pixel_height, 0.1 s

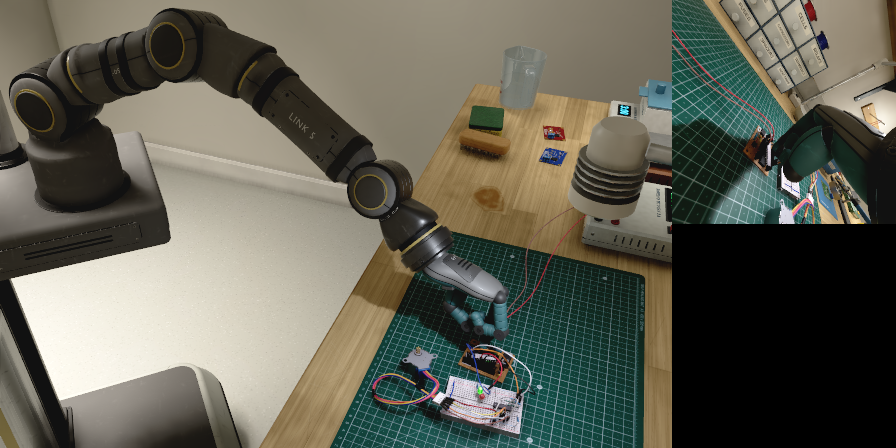R 171 525 505, 13 94 -32, 82 -29 -49, 0, tips 18 37 68, 14 40 105, 5 37 63. Camera 559, 0 58 82, 100 0 0

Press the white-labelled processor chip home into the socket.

R481347026500500500500t500500500i500499500m500500500
